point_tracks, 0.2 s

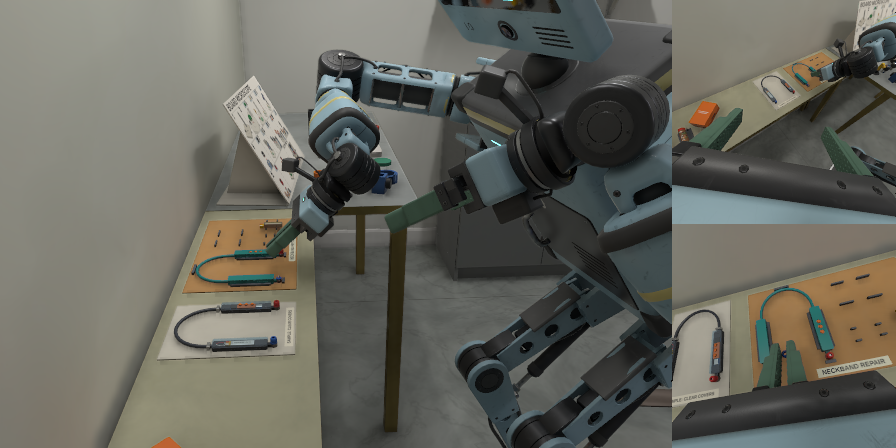R -114 43 1019, -70 67 26, -4 -41 91, 9. L 104 -17 611, -64 34 69, 66 -22 72, 110. Base. Camera 504, -1 -91 -41
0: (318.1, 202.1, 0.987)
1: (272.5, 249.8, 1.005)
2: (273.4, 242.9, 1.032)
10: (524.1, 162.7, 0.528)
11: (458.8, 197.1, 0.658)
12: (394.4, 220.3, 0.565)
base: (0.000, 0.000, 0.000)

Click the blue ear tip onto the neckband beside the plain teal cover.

0: (323.4, 211.8, 0.962)
1: (276.7, 259.5, 0.984)
2: (277.2, 254.3, 1.002)
10: (524.2, 162.7, 0.528)
11: (458.9, 197.0, 0.658)
12: (394.4, 220.2, 0.565)
